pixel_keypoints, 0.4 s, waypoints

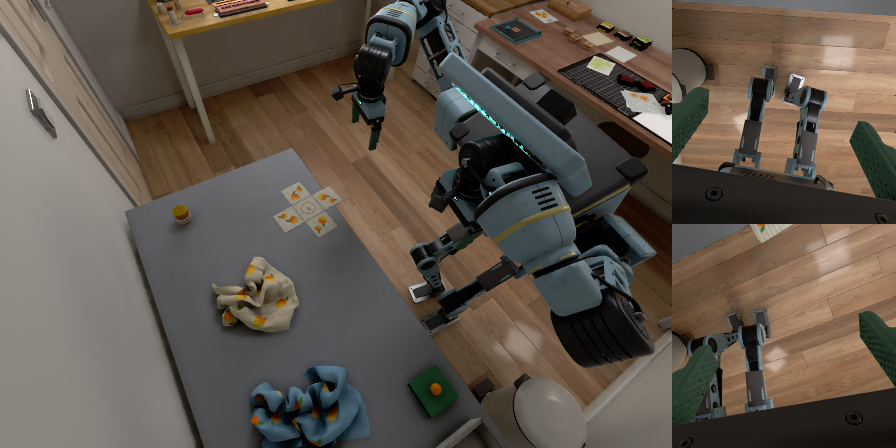R 80 -264 970, -5 54 84, -37 -79 49, 110. L 251 -2 759, -5 54 84, -37 -79 49, 110. Base. Camera 930, 5 -54 -84

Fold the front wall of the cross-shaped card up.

R532308500 L630447500595464500626532500 B514446540
